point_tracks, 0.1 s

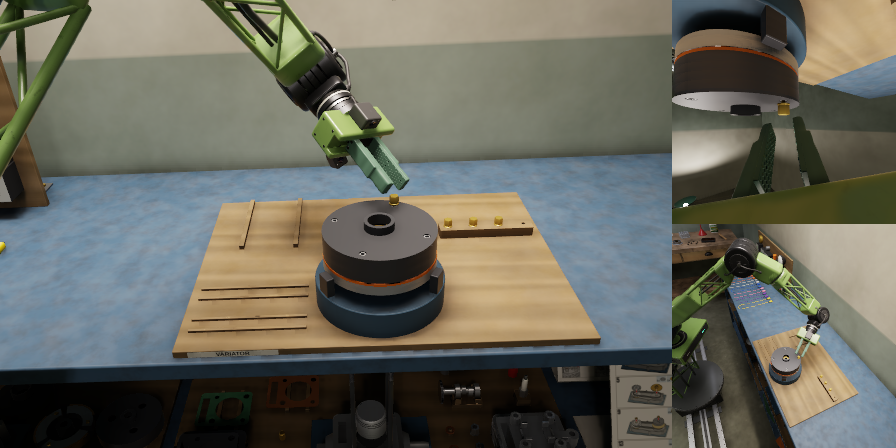R 86 -50 820, 53 76 -37, 73 -20 65, 24. Base. Camera 538, -4 -86 -51
0: (350.3, 127.5, 0.865)
1: (385.6, 189.7, 0.806)
2: (406.4, 184.9, 0.835)
base: (0.000, 0.000, 0.000)

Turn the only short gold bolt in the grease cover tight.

0: (358.9, 115.3, 0.845)
1: (386.5, 189.1, 0.806)
2: (404.7, 185.6, 0.838)
